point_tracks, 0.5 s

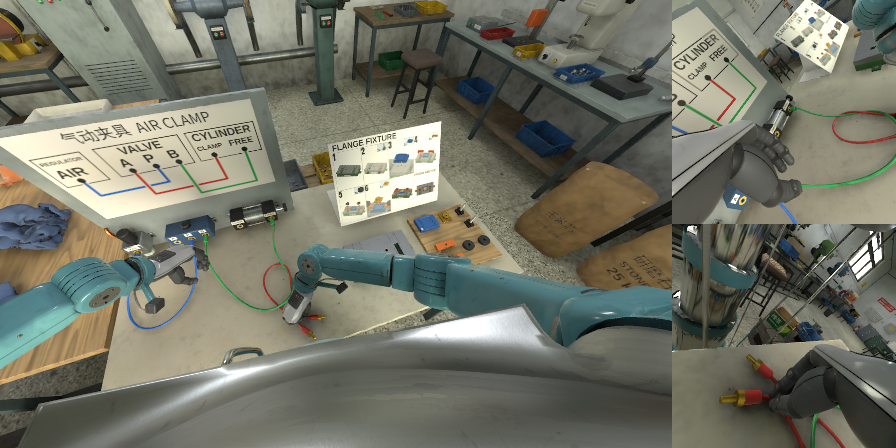R -102 271 663, 2 55 84, -64 65 -41, 0, tips 15 37 126, 24 48 125, 6 51 126. L -360 128 583, 0 56 83, -25 80 -54, 21, tips 15 -29 124, 23 -64 125, 7 -65 125. Base. Camera 716, 0 -56 -83
0: (293.5, 304.8, 0.562)
1: (302.8, 311.8, 0.667)
2: (298.0, 317.3, 0.659)
3: (0.015, 0.037, 0.126)
4: (0.024, 0.048, 0.125)
5: (0.006, 0.051, 0.126)
10: (168.3, 250.8, 0.484)
11: (192.1, 279.4, 0.572)
12: (201.3, 265.0, 0.594)
13: (0.015, -0.029, 0.124)
14: (0.023, -0.064, 0.125)
15: (0.007, -0.065, 0.125)
base: (0.000, 0.000, 0.000)

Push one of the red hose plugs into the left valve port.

0: (304.1, 306.7, 0.548)
1: (311.9, 313.4, 0.653)
2: (307.2, 319.1, 0.645)
3: (0.016, 0.056, 0.119)
4: (0.022, 0.042, 0.122)
5: (0.006, 0.044, 0.122)
10: (168.3, 250.7, 0.484)
11: (192.1, 279.3, 0.572)
12: (201.3, 264.9, 0.594)
13: (0.015, -0.028, 0.124)
14: (0.023, -0.065, 0.126)
